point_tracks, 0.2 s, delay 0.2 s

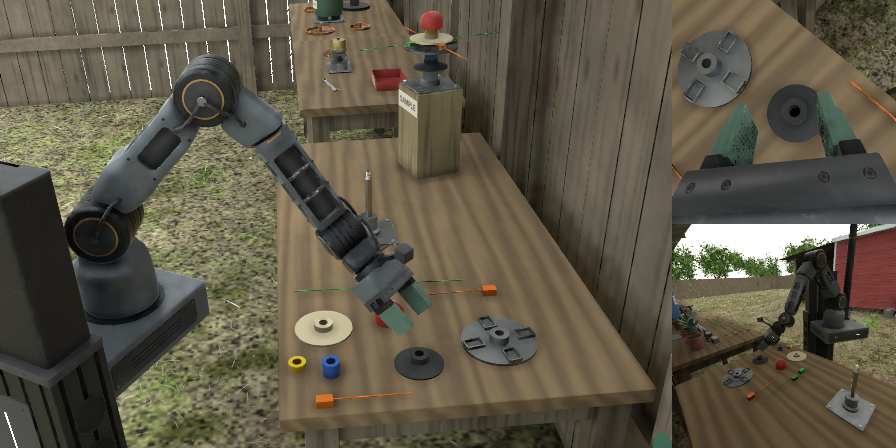R 133 160 1271, 65 75 -5, -55 43 -72, 60. Base. Camera 848, -4 -88 -48
0: (365.9, 262.2, 1.278)
1: (421.3, 302.5, 1.300)
2: (399.7, 326.0, 1.243)
base: (0.000, 0.000, 0.000)

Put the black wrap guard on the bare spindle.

0: (366.7, 269.5, 1.271)
1: (421.4, 311.4, 1.293)
2: (398.8, 334.8, 1.236)
